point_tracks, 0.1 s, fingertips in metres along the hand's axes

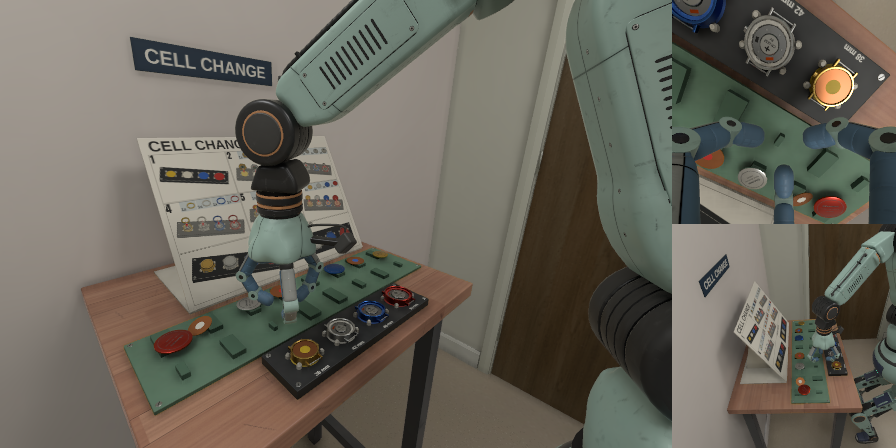R -76 124 460, -1 94 35, -69 25 -68, 38, tips 0 -28 134, 23 13 133, -23 13 133. Base. Camera 1179, 3 -95 -31
0: (280.4, 231.3, 0.418)
1: (299.1, 297.8, 0.480)
2: (268.1, 314.4, 0.441)
3 thumb: (0.000, -0.028, 0.134)
4 index: (0.023, 0.013, 0.133)
5 middle: (-0.023, 0.013, 0.133)
base: (0.000, 0.000, 0.000)

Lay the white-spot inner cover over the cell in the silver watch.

0: (248.2, 232.2, 0.415)
1: (274.3, 295.2, 0.483)
2: (241.3, 315.2, 0.441)
3 thumb: (0.000, -0.028, 0.133)
4 index: (0.025, 0.014, 0.133)
5 middle: (-0.024, 0.013, 0.132)
